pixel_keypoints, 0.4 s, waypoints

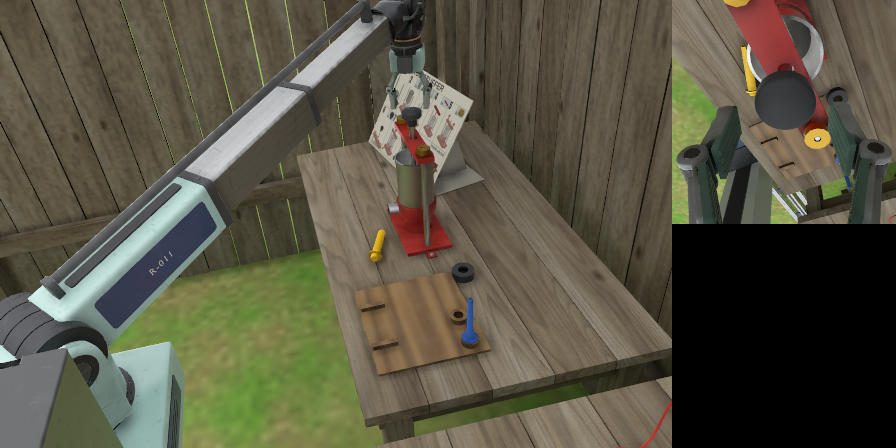R 173 -283 1359, 13 81 58, 96 4 -27, 64. Base. Camera 936, -13 -81 -57

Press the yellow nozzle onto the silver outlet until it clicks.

R555268468544344468572344472 B500500500
